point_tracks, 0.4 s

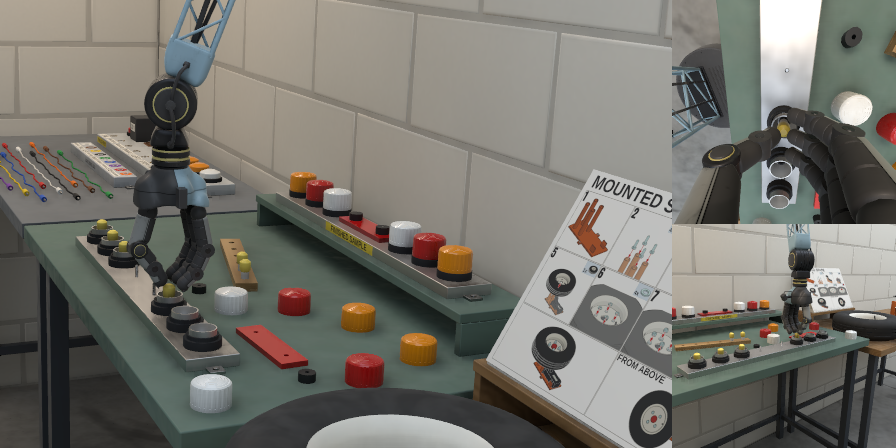R -267 78 1780, -5 97 24, 90 -6 43, 7, tips 0 -16 176, 30 13 178, 0 14 178, -30 13 178. Camera 1448, 5 -97 -24
0: (169.5, 198.9, 1.751)
1: (160.5, 272.4, 1.774)
2: (176.9, 271.0, 1.785)
3: (0.000, -0.016, 0.176)
4: (0.030, 0.013, 0.178)
5: (0.000, 0.014, 0.178)
6: (-0.030, 0.013, 0.178)

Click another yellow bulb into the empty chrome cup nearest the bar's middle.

0: (169.4, 208.3, 1.754)
1: (162.7, 281.3, 1.778)
2: (174.7, 280.3, 1.787)
3: (0.000, -0.011, 0.175)
4: (0.030, 0.009, 0.178)
5: (0.000, 0.012, 0.178)
6: (-0.030, 0.009, 0.178)
